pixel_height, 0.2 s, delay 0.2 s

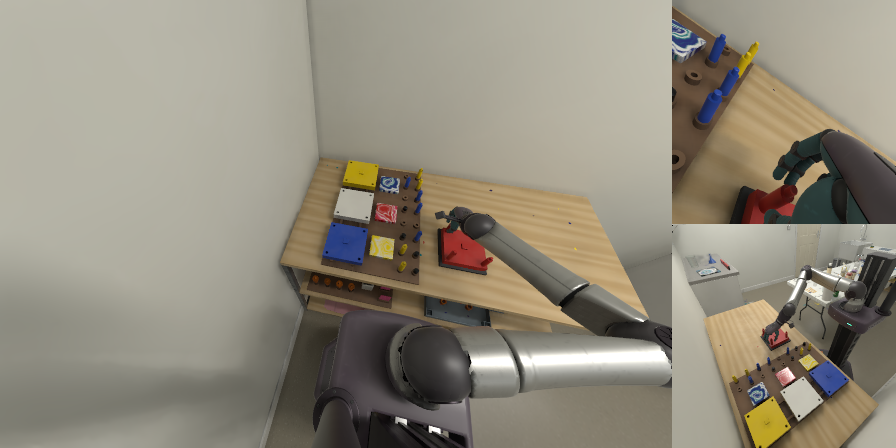R 441 726 470, 4 99 10, 37 -10 92, 29, tips 15 25 124, 24 69 125, 6 69 125, -10 41 61, -21 39 57. Base. Camera 800, 0 83 55, 100 0 0

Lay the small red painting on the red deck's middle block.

R449218108499499500565t500465500i500531500m500534500r500500503l500500502
